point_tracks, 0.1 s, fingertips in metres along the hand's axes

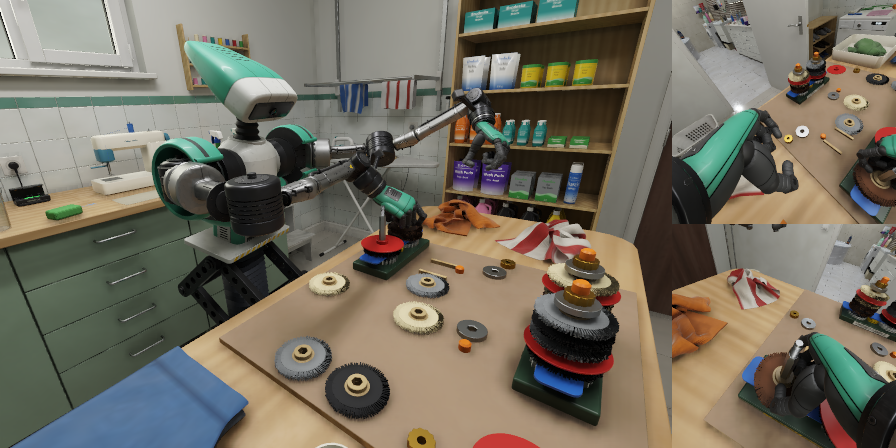R 193 2 907, 25 72 65, 85 15 -50, 22, tips 16 21 107, 17 72 108, 6 44 66, -10 42 59, -22 41 53. L 375 -141 866, -34 93 13, -46 -29 84, 24, tips 16 -20 107, 16 -74 108, 6 -43 74, -10 -40 66, -21 -39 60. Base. Camera 413, -3 -94 -35
0: (399.3, 189.8, 0.829)
1: (397.7, 222.7, 0.917)
2: (412.2, 225.1, 0.896)
3 thumb: (0.016, 0.021, 0.107)
4 index: (0.017, 0.072, 0.108)
5 middle: (0.006, 0.044, 0.066)
6 ring: (-0.010, 0.042, 0.059)
7 little: (-0.022, 0.041, 0.053)
10: (495.9, 125.3, 0.850)
11: (470.8, 168.3, 0.884)
12: (484.4, 170.8, 0.847)
13 thumb: (0.016, -0.020, 0.107)
14 index: (0.016, -0.074, 0.108)
15 middle: (0.006, -0.043, 0.074)
16 ring: (-0.010, -0.040, 0.066)
17 little: (-0.021, -0.039, 0.060)
base: (0.000, 0.000, 0.000)

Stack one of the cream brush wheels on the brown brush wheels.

0: (399.3, 189.8, 0.829)
1: (397.3, 222.7, 0.918)
2: (412.6, 225.1, 0.896)
3 thumb: (0.016, 0.020, 0.106)
4 index: (0.016, 0.074, 0.108)
5 middle: (0.006, 0.044, 0.072)
6 ring: (-0.010, 0.042, 0.061)
7 little: (-0.021, 0.039, 0.056)
10: (495.9, 125.3, 0.850)
11: (470.8, 168.3, 0.884)
12: (484.5, 170.8, 0.847)
13 thumb: (0.017, -0.020, 0.107)
